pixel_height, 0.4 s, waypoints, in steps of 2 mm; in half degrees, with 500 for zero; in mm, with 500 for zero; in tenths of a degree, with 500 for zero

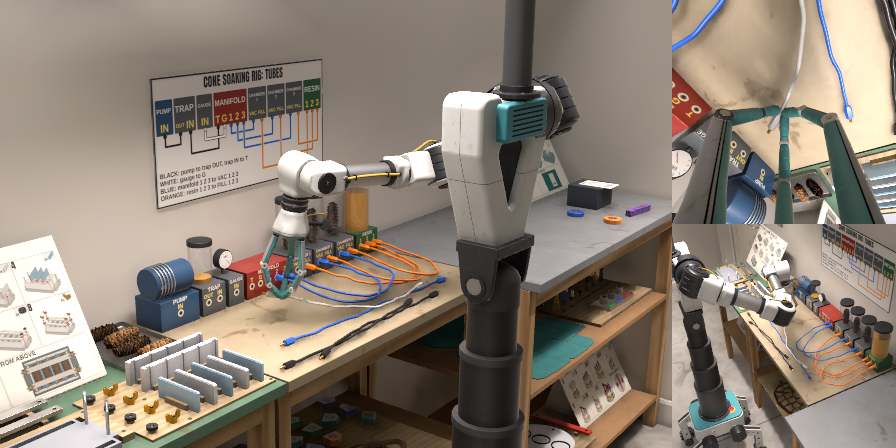R -125 715 2003, -15 99 2, -14 0 -99, 1, tips 0 -13 199, 2 1 200, -4 3 197. Base. Camera 1634, 0 26 96, 100 0 0

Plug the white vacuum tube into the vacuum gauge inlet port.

R264293450502556504528t500524491i471484484m523486489 B500500500
